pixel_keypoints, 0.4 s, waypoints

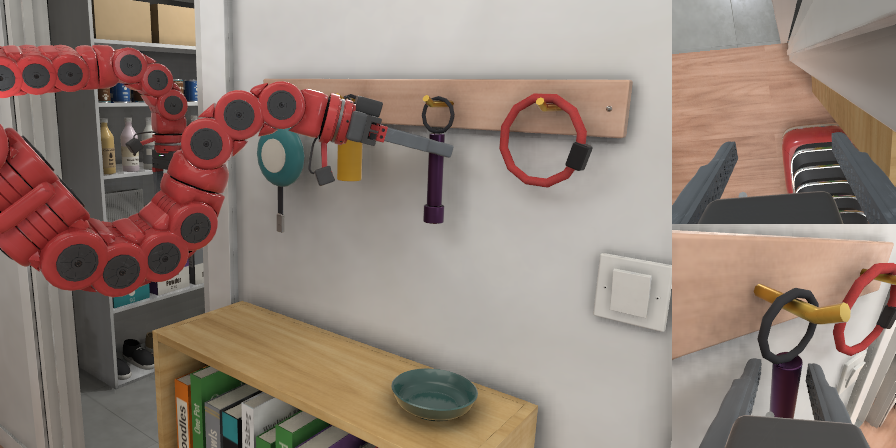R 149 -110 861, 96 23 13, 8 22 -97, 38. L -357 -23 1307, -2 98 22, 76 15 -63, 80. Camera 439, 2 -98 -22

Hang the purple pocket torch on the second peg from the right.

R515357500590384500600391500 L335401500351488500324478500
